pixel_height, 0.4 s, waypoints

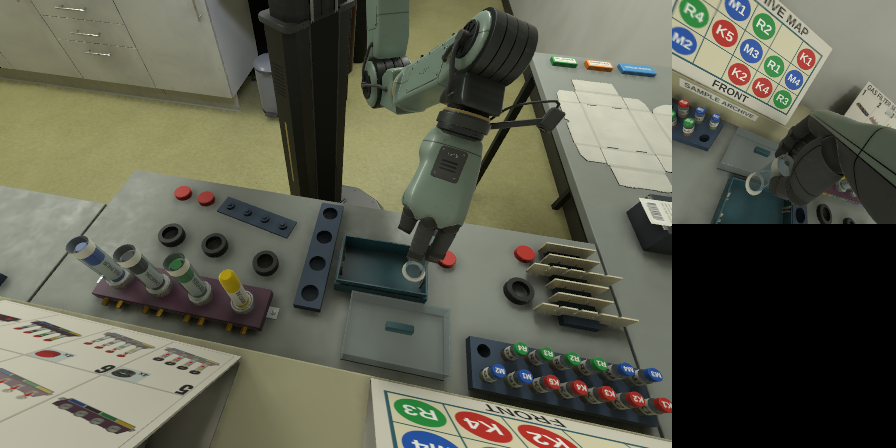R 153 405 257, 0 100 0, -43 0 -90, 27, tips 20 32 148, 31 78 150, 8 78 150, -14 51 67. Base. Camera 622, 1 82 57, 100 -2 0

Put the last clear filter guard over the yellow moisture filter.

R372231251500500501486t501513497i500494498m500495498r500500500 B500500500
